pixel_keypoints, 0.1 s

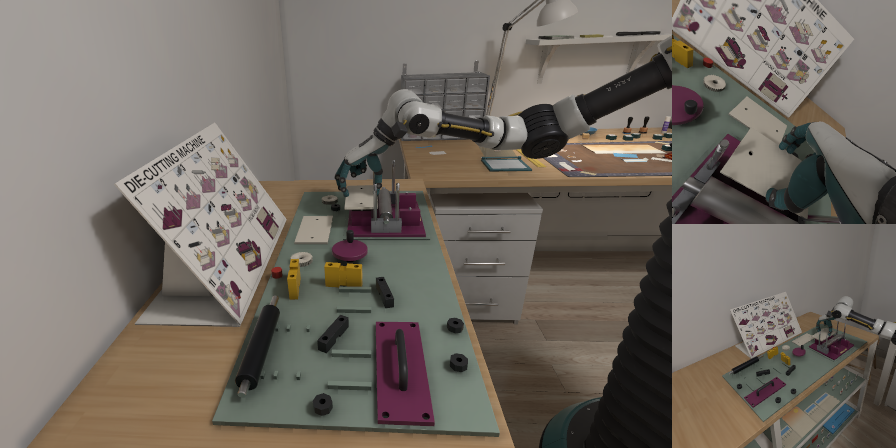R 62 -84 996, 4 90 43, -100 -1 10, 59, tips 14 10 124, 24 83 125, 7 85 125, -10 43 56, -22 42 51. Base. Camera 455, -4 -90 -44

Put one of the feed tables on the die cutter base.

R523382503536453504511453502t502520498i499492499m499489498r500500500l500500501 B500500500
